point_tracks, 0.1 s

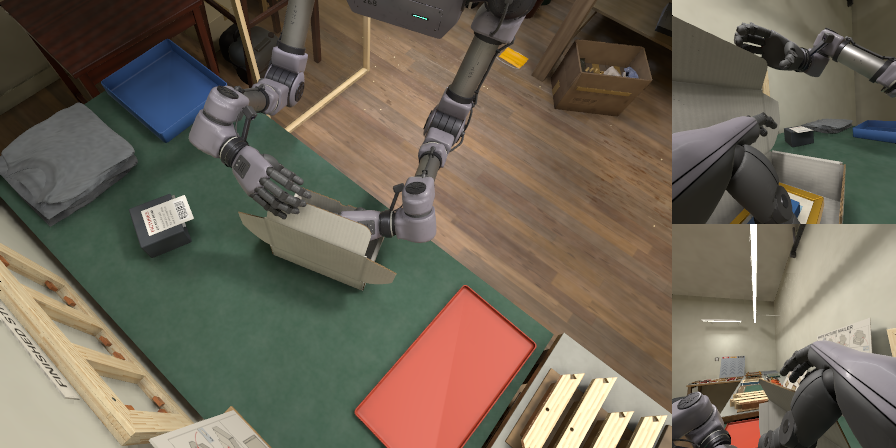R -73 -71 855, 83 42 38, 17 45 -88, 76, tips 15 1 124, 25 92 125, 5 92 125, -15 92 122, -37 89 109. L -13 -17 1048, -59 -7 80, 80 -13 58, 96, tips 17 38 106, 29 -132 104, 5 -133 105, -19 -133 101, -46 -130 73. Base. Camera 1047, 3 -43 -90
0: (245.1, 159.4, 0.810)
1: (296.8, 179.2, 0.897)
2: (301.3, 197.2, 0.813)
3: (0.015, 0.001, 0.124)
4: (0.025, 0.092, 0.125)
5: (0.005, 0.092, 0.125)
6: (-0.015, 0.092, 0.122)
7: (-0.037, 0.089, 0.109)
10: (361.2, 219.3, 0.951)
11: (348.3, 213.5, 1.081)
12: (310.3, 219.3, 1.014)
13: (0.017, 0.038, 0.106)
14: (0.029, -0.132, 0.104)
15: (0.005, -0.133, 0.105)
16: (-0.019, -0.133, 0.101)
17: (-0.046, -0.130, 0.073)
base: (0.000, 0.000, 0.000)

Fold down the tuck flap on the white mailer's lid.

0: (236.7, 158.0, 0.769)
1: (292.3, 177.2, 0.856)
2: (295.2, 198.7, 0.775)
4: (0.024, 0.092, 0.125)
10: (361.7, 219.1, 0.957)
11: (348.0, 213.3, 1.086)
12: (310.7, 219.1, 1.017)
13: (0.015, 0.044, 0.101)
17: (-0.046, -0.128, 0.075)
